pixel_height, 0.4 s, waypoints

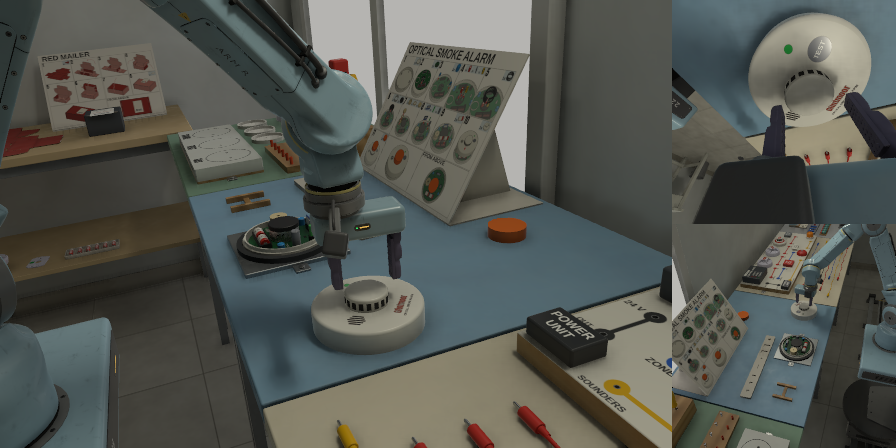R -22 315 596, 0 100 0, 97 0 22, 60. Base. Camera 384, -4 38 92, 100 9 0

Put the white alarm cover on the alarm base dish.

R344294043500500500501
